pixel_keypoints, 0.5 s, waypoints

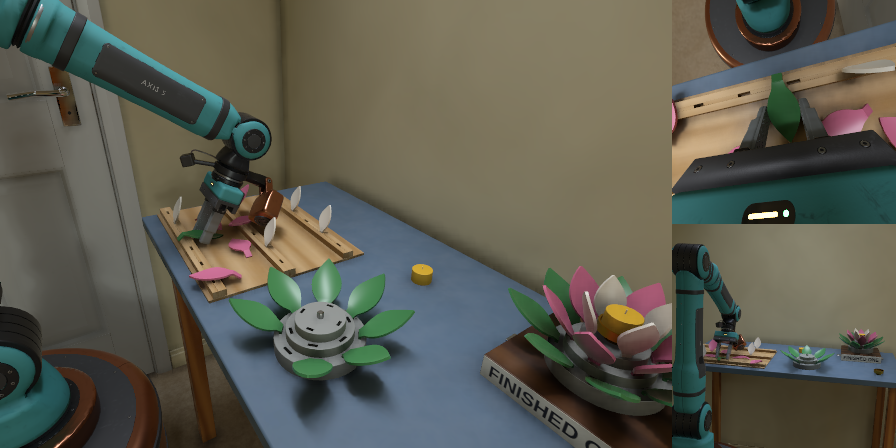R -282 19 846, -44 88 15, -53 -39 75, 42. Camera 406, 2 -91 -42

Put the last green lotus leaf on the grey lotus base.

R390389421369479421365466426
